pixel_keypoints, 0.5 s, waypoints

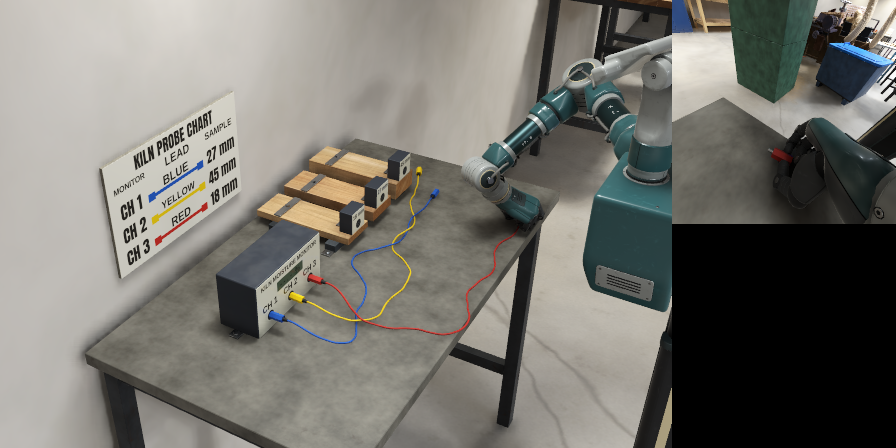R 463 -6 2086, 12 54 83, 96 15 -23, 0, tips 18 36 104, 19 59 106, 7 43 67, -9 40 59, -21 40 54. Base. Camera 1957, -1 -84 -54

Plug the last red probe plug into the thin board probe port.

R685443495679484494684486495t502509496i502491495m500501496r499502496l500502497 B500500500
